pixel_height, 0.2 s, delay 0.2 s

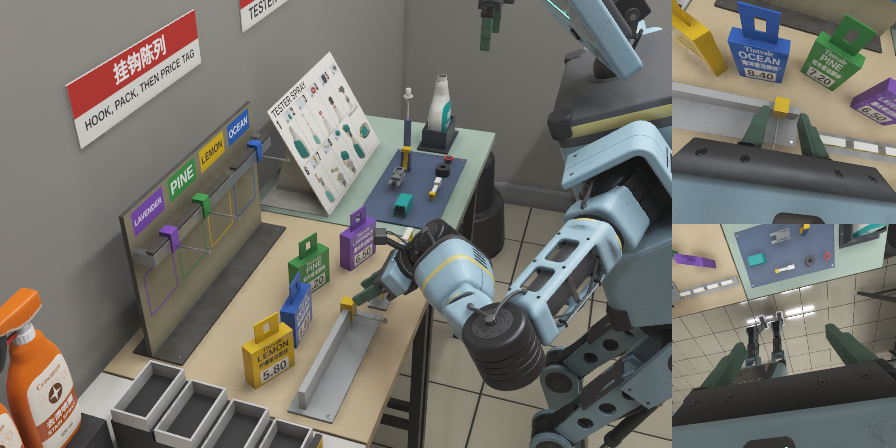R 328 552 1581, 0 100 0, 34 0 94, 110. L 38 904 1135, -66 71 25, 35 0 94, 40. Base. Camera 997, -1 55 84, 100 2 0

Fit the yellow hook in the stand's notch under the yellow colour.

R489035445 L364294088500500500500 B500500500
